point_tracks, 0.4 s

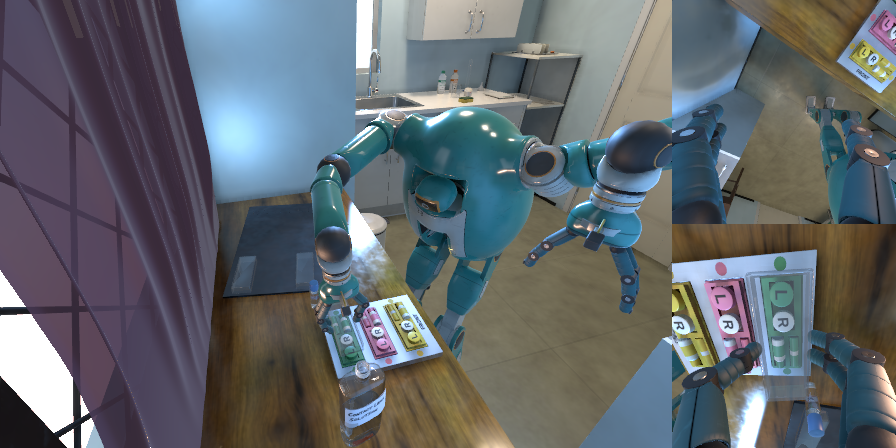R 17 232 774, 10 82 57, -96 22 -15, 49, tips 0 -33 145, 12 33 146, -12 33 146. L 419 95 565, 2 85 53, -68 -37 63, 126, tips 0 75 145, 12 -74 147, -12 -74 147. Base. Camera 689, -2 -85 -53
0: (337.5, 284.3, 0.705)
1: (355.9, 316.2, 0.779)
2: (328.0, 323.8, 0.768)
3: (0.000, -0.033, 0.145)
4: (0.012, 0.033, 0.146)
5: (-0.012, 0.033, 0.146)
10: (603.8, 218.7, 0.502)
11: (530.6, 259.1, 0.611)
12: (627.5, 299.6, 0.519)
13: (0.000, 0.075, 0.145)
14: (0.012, -0.074, 0.147)
15: (-0.012, -0.074, 0.147)
base: (0.000, 0.000, 0.000)

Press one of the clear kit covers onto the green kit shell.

0: (338.1, 292.9, 0.714)
1: (353.3, 324.3, 0.787)
2: (331.7, 330.4, 0.778)
3: (0.000, 0.001, 0.131)
4: (0.012, 0.005, 0.138)
5: (-0.012, 0.004, 0.138)
10: (603.7, 218.5, 0.502)
11: (530.5, 258.9, 0.611)
12: (627.2, 299.4, 0.519)
